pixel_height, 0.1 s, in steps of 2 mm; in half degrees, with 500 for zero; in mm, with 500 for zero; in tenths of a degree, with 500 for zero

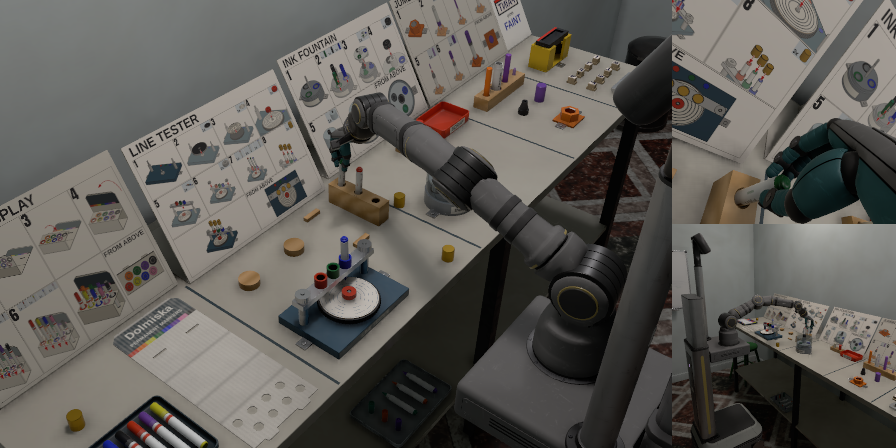R 7 975 1443, 0 100 0, -44 0 90, 10, tips 13 28 105, 20 50 105, 6 50 106. Base. Camera 1920, 0 62 78, 100 1 0

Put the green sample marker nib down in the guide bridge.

R341160477500500500490t500504499i500500500m500497499
